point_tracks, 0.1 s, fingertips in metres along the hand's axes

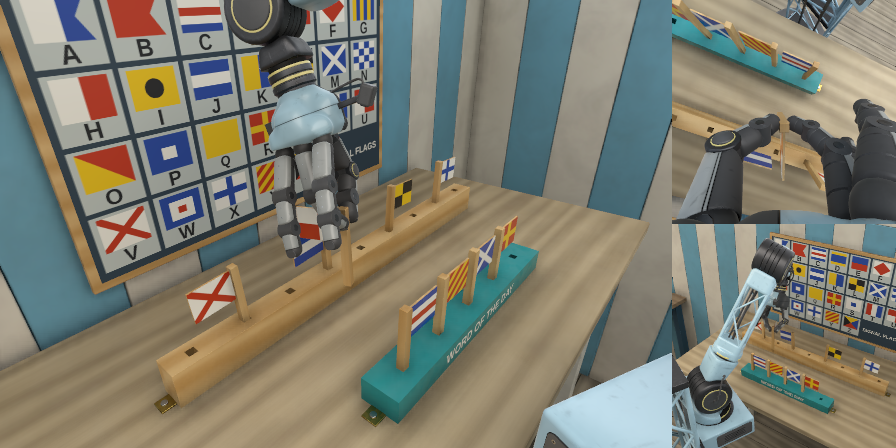R 9 -16 587, 35 91 22, -42 36 -84, 6, tips 0 -17 175, 30 99 175, 0 13 178, -30 95 176. Base. Camera 476, -4 -89 -46
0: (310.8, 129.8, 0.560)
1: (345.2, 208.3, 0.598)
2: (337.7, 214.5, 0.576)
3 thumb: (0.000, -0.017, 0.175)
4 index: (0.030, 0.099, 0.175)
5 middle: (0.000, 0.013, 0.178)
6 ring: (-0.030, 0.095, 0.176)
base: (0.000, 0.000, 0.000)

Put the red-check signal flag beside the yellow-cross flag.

0: (348.5, 120.9, 0.602)
1: (373.7, 198.6, 0.626)
2: (365.5, 202.1, 0.612)
3 thumb: (0.000, -0.003, 0.169)
4 index: (0.030, 0.098, 0.175)
5 middle: (0.000, -0.008, 0.168)
